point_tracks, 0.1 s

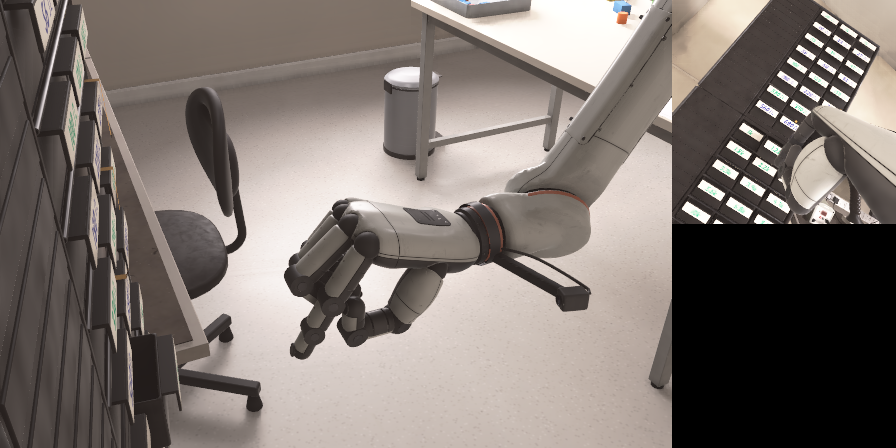R -27 112 672, -69 72 7, -61 -53 -59, 0, tips 30 62 114, 25 68 177, 9 62 106, -14 57 94, -32 55 85. Camera 490, -2 -85 -52
0: (393.9, 250.2, 0.663)
1: (313.0, 345.0, 0.678)
2: (299.7, 336.0, 0.666)
3: (0.030, 0.062, 0.114)
4: (0.025, 0.068, 0.177)
5: (0.009, 0.062, 0.106)
6: (-0.014, 0.057, 0.094)
7: (-0.032, 0.055, 0.085)

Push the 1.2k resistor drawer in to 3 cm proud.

done
